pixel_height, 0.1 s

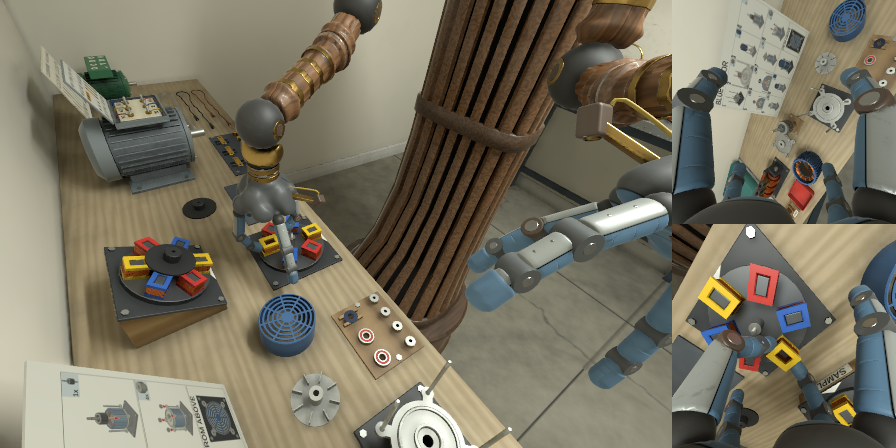R -109 531 517, 0 100 0, -84 0 -54, 35, tips 0 -28 178, 119 0 176, 0 26 178, -115 0 177. L 207 235 133, -57 77 -28, -19 20 96, 195, tips 0 110 179, 110 0 179, 0 -110 179, -110 0 179. Base. Camera 590, 6 67 74, 100 -8 0

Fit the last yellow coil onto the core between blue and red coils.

R268241053500500500485t500510495m500486493r500500500 L559339355 B500500500
